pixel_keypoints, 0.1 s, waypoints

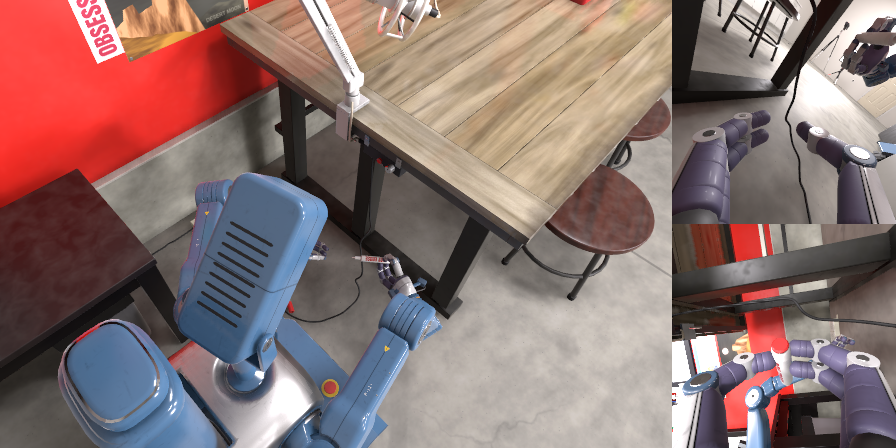R 145 110 1358, -47 -74 48, -14 60 79, 11, tips 0 -16 130, 12 12 132, -12 13 130. L -46 105 1542, 94 34 7, -7 38 -92, 29, tips 0 22 144, 12 -23 146, -12 -25 146. Camera 1491, 3 -58 -81

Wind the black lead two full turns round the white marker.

R563602500546550505544555498t500521485i500483489m500481488 L455525470488546471490538466t500498500i500502499m500503500
